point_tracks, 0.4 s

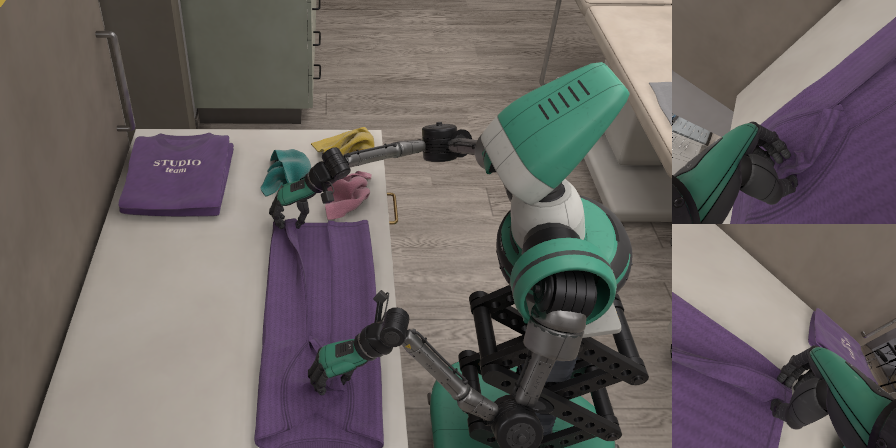R -122 -1 1964, -9 74 66, -100 -7 -7, 25, tips 15 26 124, 21 67 125, 4 67 125, -13 67 122, -27 69 109. L -7 328 1594, -9 74 66, 100 6 6, 26, tips 15 -26 124, 21 -67 125, 4 -67 126, -13 -67 122, -27 -69 110. Base. Camera 2139, 1 -74 -67
0: (290.9, 187.1, 1.885)
1: (297.2, 223.3, 1.966)
2: (279.8, 222.1, 1.963)
3: (0.015, 0.026, 0.124)
4: (0.021, 0.067, 0.125)
5: (0.004, 0.067, 0.125)
6: (-0.013, 0.067, 0.122)
7: (-0.027, 0.069, 0.109)
10: (336.7, 341.7, 1.515)
11: (342.3, 378.5, 1.595)
12: (320.9, 377.4, 1.593)
13: (0.015, -0.026, 0.124)
14: (0.021, -0.067, 0.125)
15: (0.004, -0.067, 0.126)
16: (-0.013, -0.067, 0.122)
17: (-0.027, -0.069, 0.110)
base: (0.000, 0.000, 0.000)

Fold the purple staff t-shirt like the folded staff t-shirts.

0: (286.2, 188.0, 1.886)
1: (301.0, 222.8, 1.964)
2: (284.5, 224.1, 1.967)
3: (0.015, 0.029, 0.124)
6: (-0.013, 0.063, 0.122)
7: (-0.027, 0.064, 0.109)
10: (329.6, 342.5, 1.516)
11: (346.8, 377.6, 1.594)
12: (325.6, 379.1, 1.597)
17: (-0.028, -0.069, 0.109)
